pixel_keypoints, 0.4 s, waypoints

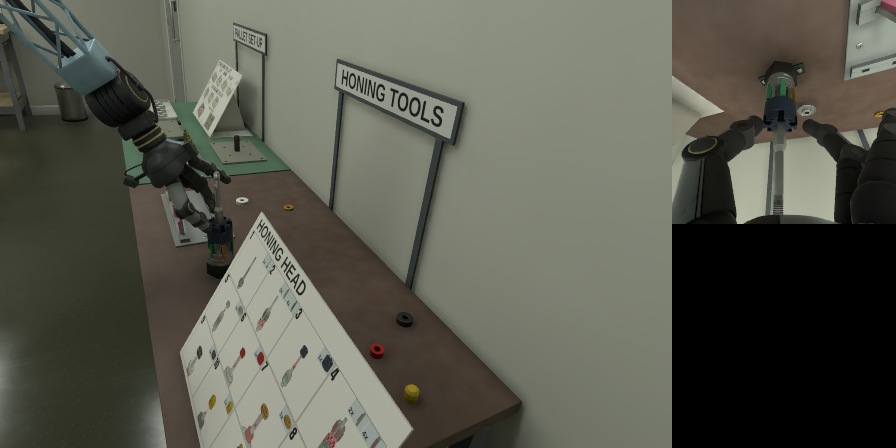R -280 -23 892, 45 76 48, -5 -51 86, 53, tips 0 -40 176, 30 124 157, 0 36 178, -30 125 157. Camera 580, 9 -87 -48

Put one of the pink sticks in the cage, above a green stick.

R317409546350477572351463541t500515500i500501499m500488500r500500500
